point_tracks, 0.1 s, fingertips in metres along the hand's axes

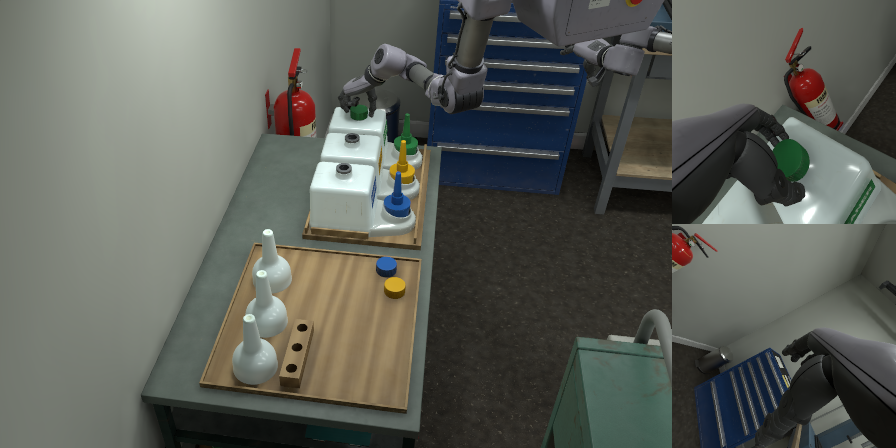R 707 -464 1975, 11 19 98, -55 -81 22, 96, tips 15 -12 123, 26 105 124, 5 106 125, -16 106 122, -40 102 103. L 71 -346 2053, 3 77 64, 86 30 -41, 62, tips 15 -8 124, 24 -85 125, 5 -85 125, -11 -40 66, -27 -38 59. Base. Camera 1234, -1 -77 -63
0: (587.7, 45.8, 1.858)
1: (589.8, 79.2, 1.963)
2: (565.0, 49.1, 1.988)
3 thumb: (0.015, -0.012, 0.123)
4 index: (0.026, 0.105, 0.124)
5 middle: (0.005, 0.106, 0.125)
6 ring: (-0.016, 0.106, 0.122)
7 little: (-0.040, 0.102, 0.103)
10: (358.0, 73.1, 1.976)
11: (370.4, 112.2, 2.036)
12: (346.7, 105.9, 2.070)
13 thumb: (0.015, -0.008, 0.124)
14 index: (0.024, -0.085, 0.125)
15 middle: (0.005, -0.085, 0.125)
16 ring: (-0.011, -0.040, 0.066)
17 little: (-0.027, -0.038, 0.059)
base: (0.000, 0.000, 0.000)

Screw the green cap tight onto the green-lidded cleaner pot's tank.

0: (587.7, 45.7, 1.858)
1: (589.8, 79.1, 1.963)
2: (565.0, 49.0, 1.988)
10: (358.8, 72.7, 1.978)
11: (372.1, 108.9, 2.052)
12: (345.3, 108.5, 2.057)
17 little: (-0.028, -0.038, 0.059)
